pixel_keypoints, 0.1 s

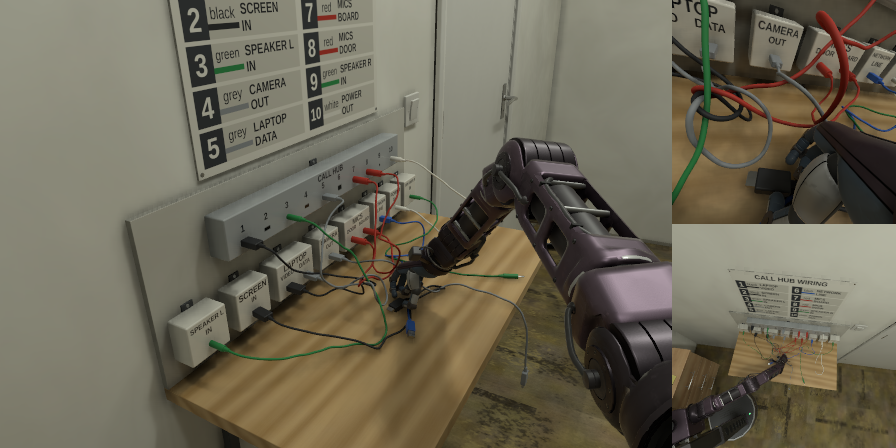R 127 160 1018, -28 94 19, -36 -29 89, 20, tips 13 16 90, 14 62 92, 5 37 63, -8 34 56, -18 33 50. Base. Camera 1422, -5 -92 -40

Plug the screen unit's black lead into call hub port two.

R580538502567628500556613505t501501500i500499500m500500500r500500499l501501500 B500500500
